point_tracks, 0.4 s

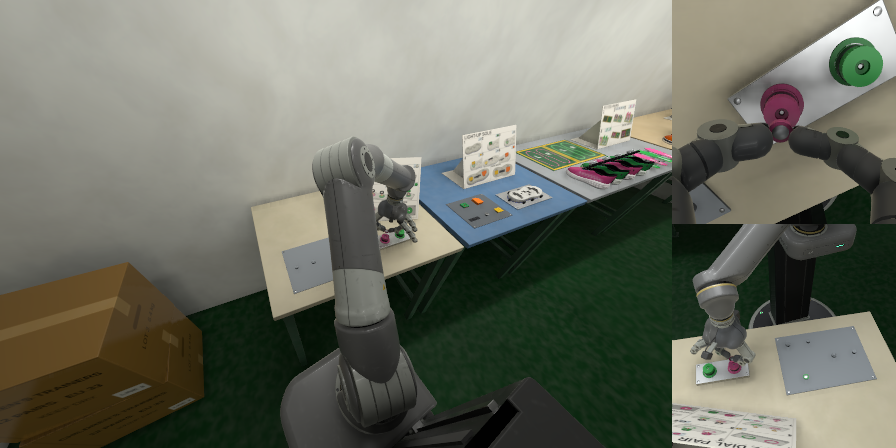R 224 29 976, 2 67 74, 97 16 -17, 11, tips 0 -20 158, 30 115 164, 0 14 160, -30 115 164. Camera 777, 0 -72 -70
0: (391.0, 210.1, 0.887)
1: (382.8, 229.2, 0.978)
2: (389.9, 230.4, 0.973)
3: (0.000, -0.020, 0.158)
4: (0.030, 0.115, 0.164)
5: (0.000, 0.014, 0.160)
6: (-0.030, 0.115, 0.164)

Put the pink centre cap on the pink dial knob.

0: (390.9, 210.5, 0.898)
1: (383.8, 230.8, 0.983)
2: (388.4, 231.6, 0.980)
3: (0.000, -0.018, 0.157)
4: (0.030, 0.115, 0.165)
5: (0.000, 0.011, 0.159)
6: (-0.030, 0.115, 0.165)
